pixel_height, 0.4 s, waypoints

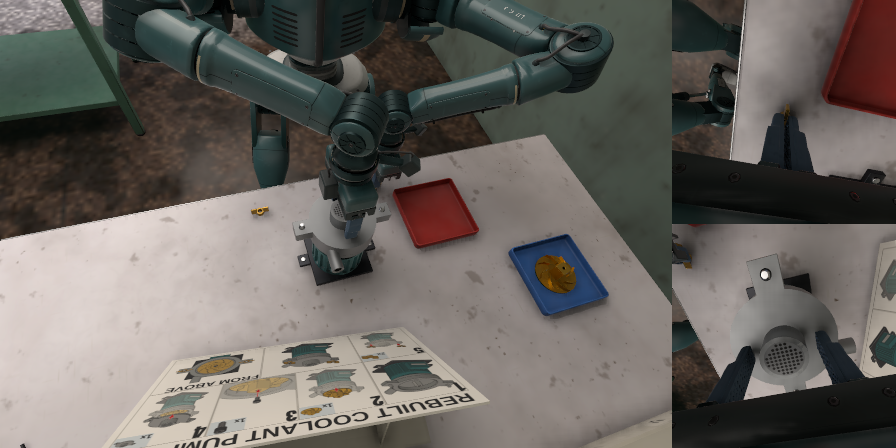R 53 544 336, 0 100 0, 29 0 -96, 68. L 139 681 511, 0 100 0, 29 0 -96, 3. Base. Camera 705, 6 86 50, 100 -7 0

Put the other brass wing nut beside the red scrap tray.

R343213161500500500460 L374180023500500500519 B500500500
